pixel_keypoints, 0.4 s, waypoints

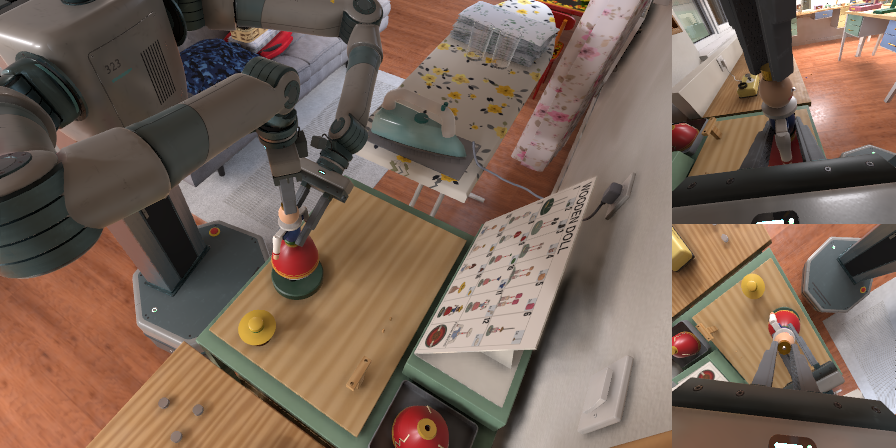R -94 -44 784, 1 60 80, -27 -77 58, 23. L -97 25 872, -48 87 -6, -84 -44 33, 38. Base. Camera 1664, 1 -61 -80

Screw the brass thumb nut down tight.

R444399501443473507457460493 L481447503447510503465524507 B500500500
